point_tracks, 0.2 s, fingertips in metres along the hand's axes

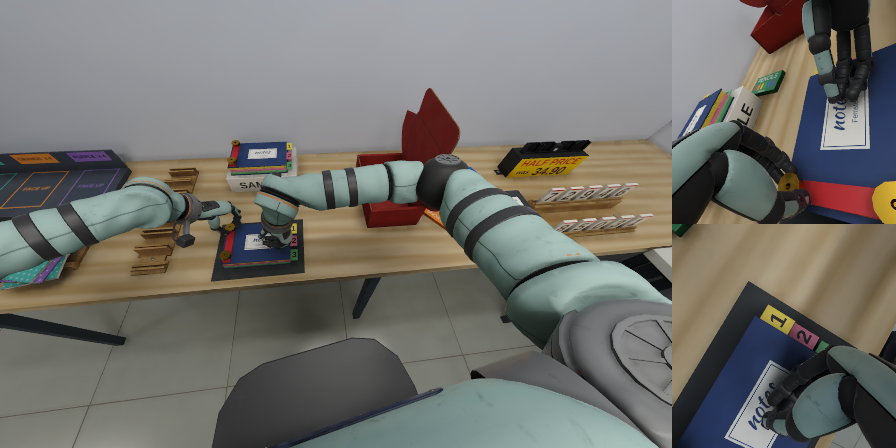R -180 35 569, -79 22 57, 58 56 59, 5, tips 13 31 105, 18 48 105, 3 48 106. L -276 10 584, -5 58 81, -61 63 -48, 16, tips 15 -27 104, 17 -54 105, 3 -56 105. Base. Camera 546, 4 -57 -82
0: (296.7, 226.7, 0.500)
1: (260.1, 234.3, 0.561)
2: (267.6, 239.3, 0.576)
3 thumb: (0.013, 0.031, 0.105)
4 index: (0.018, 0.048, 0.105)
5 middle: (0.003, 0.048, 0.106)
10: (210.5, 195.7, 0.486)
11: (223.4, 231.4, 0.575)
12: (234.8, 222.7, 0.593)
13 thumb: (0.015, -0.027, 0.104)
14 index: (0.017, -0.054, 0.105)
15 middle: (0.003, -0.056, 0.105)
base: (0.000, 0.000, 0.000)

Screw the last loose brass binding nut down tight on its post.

0: (297.0, 228.6, 0.509)
1: (258.8, 234.2, 0.566)
2: (270.1, 241.7, 0.589)
3 thumb: (0.012, 0.031, 0.104)
4 index: (0.018, 0.049, 0.105)
5 middle: (0.003, 0.074, 0.110)
10: (209.8, 194.7, 0.487)
11: (224.8, 227.4, 0.582)
12: (232.8, 224.6, 0.588)
13 thumb: (0.015, -0.050, 0.094)
14 index: (0.017, -0.038, 0.099)
15 middle: (0.003, -0.045, 0.101)
